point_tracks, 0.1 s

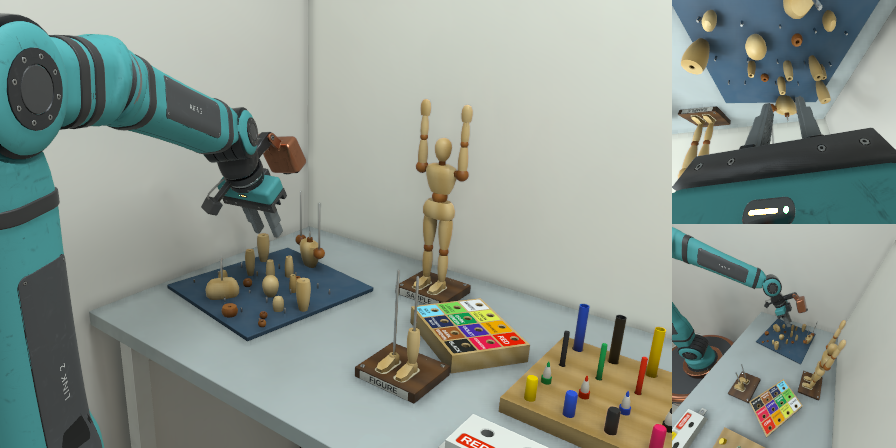R -129 7 1267, 22 69 69, -87 -18 46, 32. Camera 577, 2 -94 -34
0: (246.4, 179.9, 1.184)
1: (278.0, 229.1, 1.255)
2: (255.1, 224.2, 1.279)

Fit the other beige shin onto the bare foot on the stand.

0: (229.4, 188.2, 1.222)
1: (262.6, 230.2, 1.302)
2: (240.0, 225.6, 1.324)
